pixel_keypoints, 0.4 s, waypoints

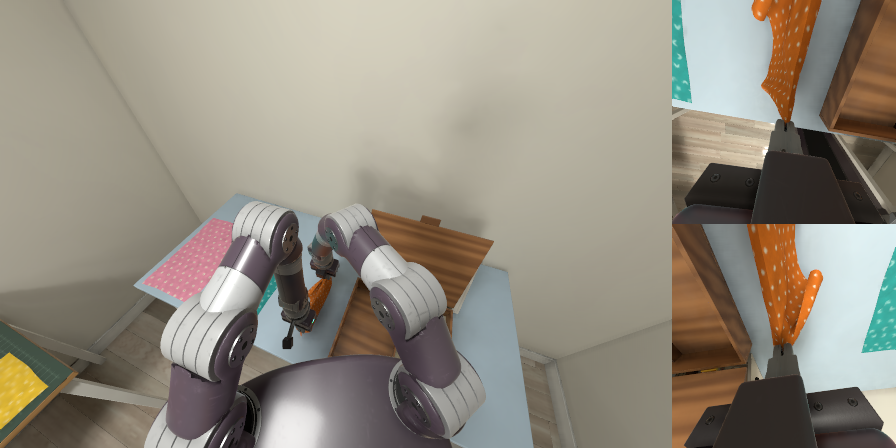R -33 202 886, 7 57 82, -93 -25 26, 2. L -112 345 748, 0 69 72, 93 27 -25, 2. Base. Camera 937, 0 -69 -73

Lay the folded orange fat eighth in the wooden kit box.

R488555500495577498487573502 L463632498468653501465651498 B449411500
